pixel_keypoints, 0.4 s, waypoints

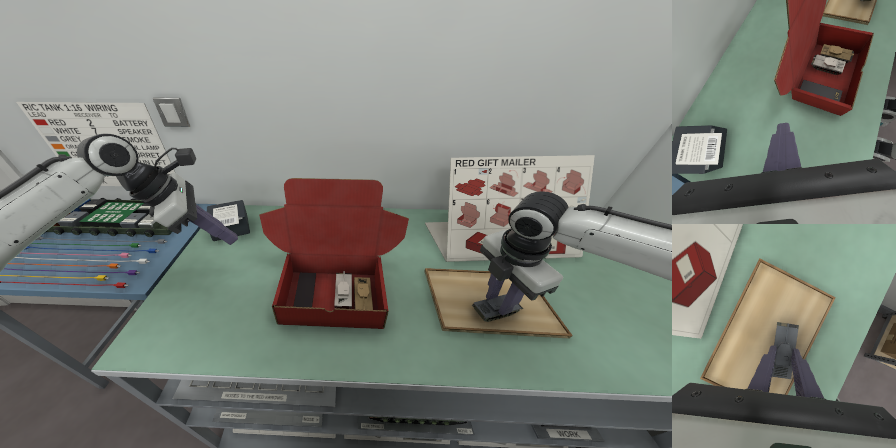R 373 177 548, 20 74 64, 25 60 -76, 29. L -250 32 566, 42 54 73, 46 57 -68, 0. Base. Head 2 38. Camera 531, 0 -79 -61

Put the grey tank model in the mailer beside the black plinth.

R681534425656579434672601442 L350474500395523495393514504 B500500500
